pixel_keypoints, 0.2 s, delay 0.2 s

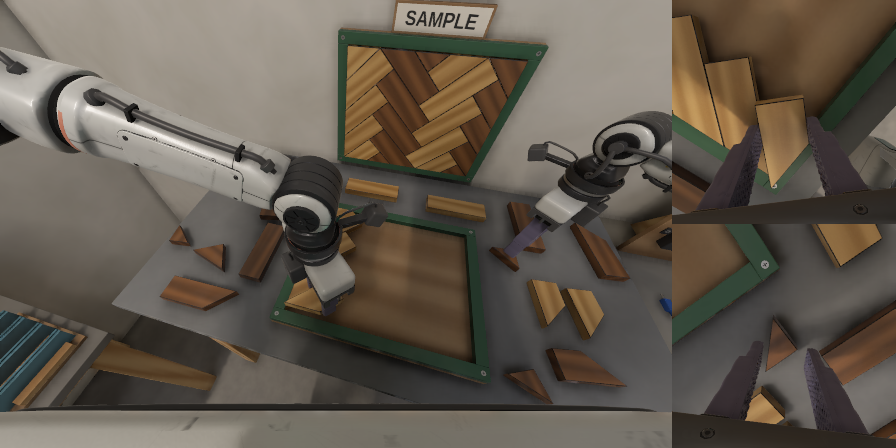R 403 46 530, 0 62 78, 84 -42 33, 45. L -27 131 447, 0 62 78, 50 68 -54, 48. Base. Head 0 52. Camera 499, 0 -62 -78

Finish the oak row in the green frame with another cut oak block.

R714484529 L481567534491630538477592522 B500500500 E500500
